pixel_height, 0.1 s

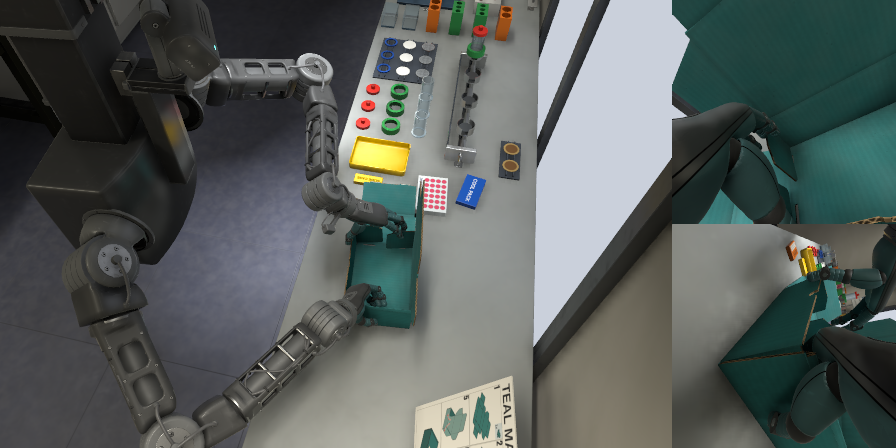R 65 1139 554, 59 81 -2, 9 -3 100, 29, tips 15 27 123, 21 72 125, 4 70 124, -12 67 122. L 74 1100 744, 10 99 0, -99 10 -9, 96, tips 15 20 119, 21 -114 120, 3 -122 118, -12 -109 120. Base. Camera 1178, -2 81 58, 100 2 0

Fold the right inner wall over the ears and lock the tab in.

R372315037501499500482t501509498i500485497m500496500r500498500 L373239071500500504500t500500501i500500500m501509504r500500500 B500500500
